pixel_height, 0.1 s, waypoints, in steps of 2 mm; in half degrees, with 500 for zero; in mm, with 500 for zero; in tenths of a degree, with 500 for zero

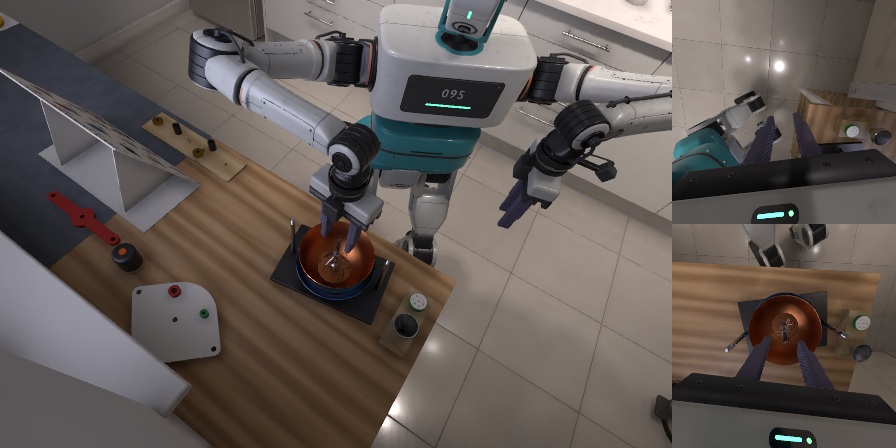R 61 673 395, -1 100 -1, 78 0 -63, 50. L 426 650 457, 0 100 0, -32 0 -95, 34. Base. Camera 1647, 7 84 54, 100 -8 0

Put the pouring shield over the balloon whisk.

R323235499501510500505 L505214498501499500500 B500500500
